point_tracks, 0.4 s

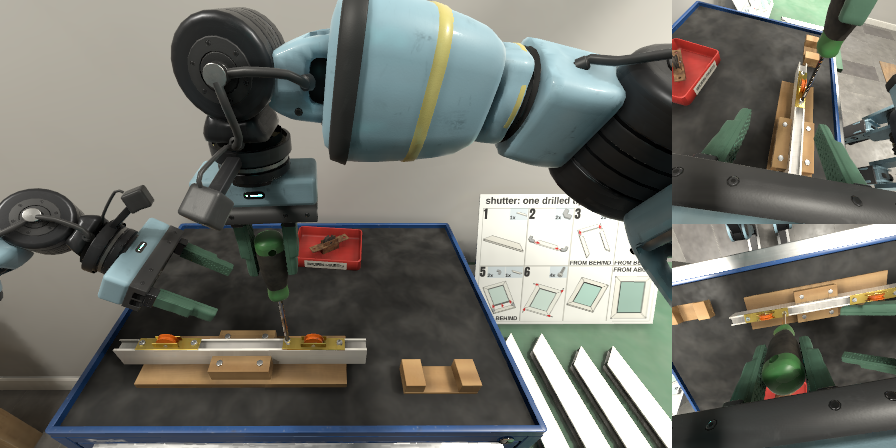R -73 45 353, 1 80 60, -100 4 -3, 34. L -172 92 432, 82 45 35, -1 63 -78, 70. Base. Head 0 38. Camera 479, 0 -79 -61
0: (255.1, 168.4, 0.281)
1: (295.1, 260.8, 0.354)
2: (249.0, 262.6, 0.352)
10: (125.0, 252.9, 0.390)
11: (203.7, 314.6, 0.397)
12: (223.8, 264.4, 0.467)
base: (0.000, 0.000, 0.000)
head: (0.001, 0.661)

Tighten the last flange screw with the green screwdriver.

0: (257.9, 173.3, 0.284)
1: (277.5, 269.9, 0.350)
2: (268.5, 259.7, 0.363)
10: (124.9, 252.8, 0.390)
11: (203.6, 314.4, 0.397)
12: (223.7, 264.2, 0.467)
